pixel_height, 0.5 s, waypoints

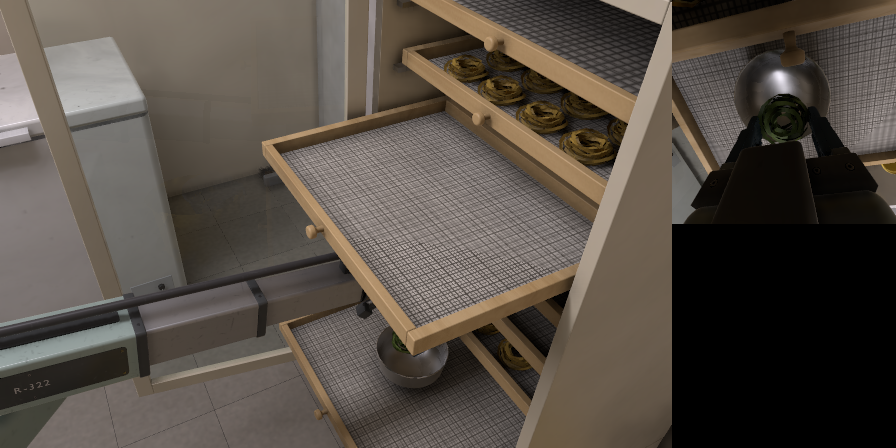R 152 993 836, 13 99 6, 45 0 -90, 66. Camera 1111, 0 63 78, 100 0 0

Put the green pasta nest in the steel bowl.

R411337109500500500495
